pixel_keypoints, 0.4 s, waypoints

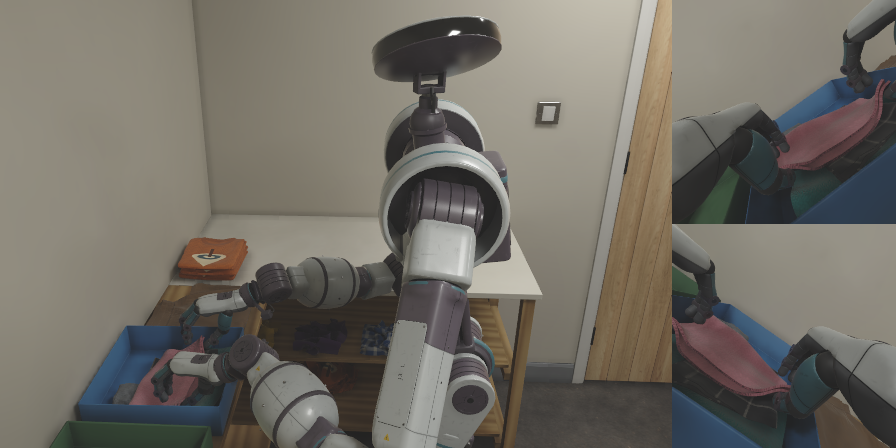R -360 303 1632, -44 83 33, -89 -37 -25, 31, tips 21 33 153, 30 84 155, 6 83 154. L -366 398 1438, -42 79 44, 88 47 1, 30, tips 21 -33 153, 30 -83 155, 6 -83 154. Base. Camera 1815, 0 -91 -41

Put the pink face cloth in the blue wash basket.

R381614497376673497360667499t500500500i500500500m500500500 L360697500359761499337746501t500501500i500499500m500500500 B500500500
